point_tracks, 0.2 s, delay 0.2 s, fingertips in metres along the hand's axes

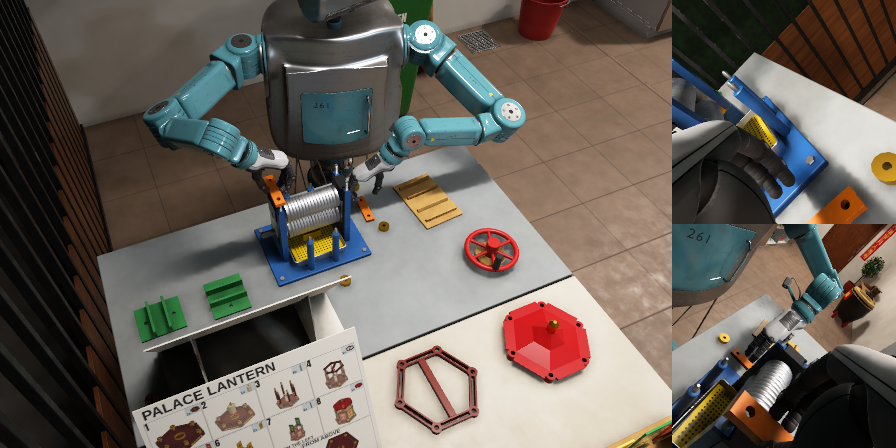R -144 -87 1371, 0 64 77, 92 -30 25, 19, tips 15 29 124, 21 62 125, 4 63 125. L 80 -85 1613, 0 65 76, 94 -26 21, 41, tips 15 -19 125, 22 -75 125, 4 -75 125. Base. Camera 1246, 0 -65 -76
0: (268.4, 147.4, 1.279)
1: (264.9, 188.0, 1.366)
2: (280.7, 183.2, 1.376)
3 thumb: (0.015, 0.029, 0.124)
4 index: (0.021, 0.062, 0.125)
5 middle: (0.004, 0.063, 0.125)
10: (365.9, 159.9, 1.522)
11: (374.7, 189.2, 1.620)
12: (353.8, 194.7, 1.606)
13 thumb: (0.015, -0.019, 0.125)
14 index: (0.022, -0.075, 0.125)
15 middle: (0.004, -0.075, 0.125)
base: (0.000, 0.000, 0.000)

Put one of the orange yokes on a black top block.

0: (267.6, 147.7, 1.285)
1: (268.5, 187.6, 1.374)
2: (278.2, 184.4, 1.380)
3 thumb: (0.017, 0.049, 0.118)
4 index: (0.020, 0.050, 0.121)
5 middle: (0.004, 0.056, 0.123)
10: (365.9, 160.0, 1.521)
11: (374.7, 189.3, 1.620)
12: (353.8, 194.8, 1.606)
13 thumb: (0.015, -0.018, 0.125)
14 index: (0.021, -0.075, 0.125)
